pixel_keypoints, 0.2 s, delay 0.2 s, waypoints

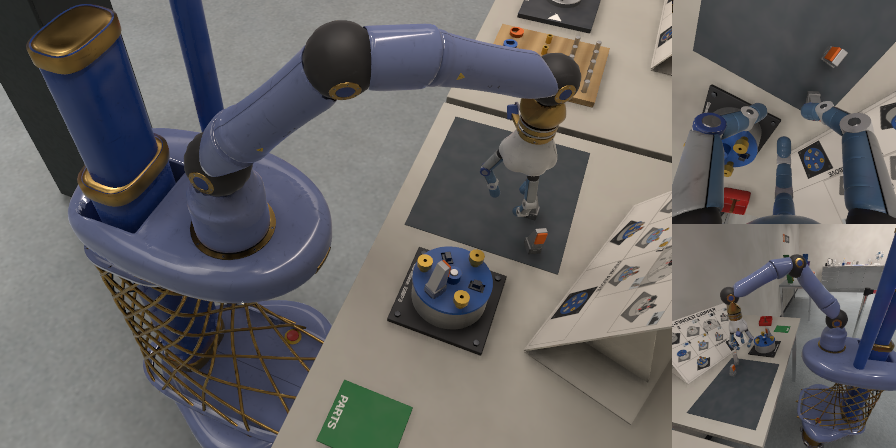R 310 -50 1091, -1 63 78, 92 31 -24, 44, tips 0 -30 147, 26 15 146, -26 15 147. Base. Camera 1817, -2 -62 -78

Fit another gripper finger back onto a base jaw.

R716369567679432560716448560i499500500m500500500 B501500500
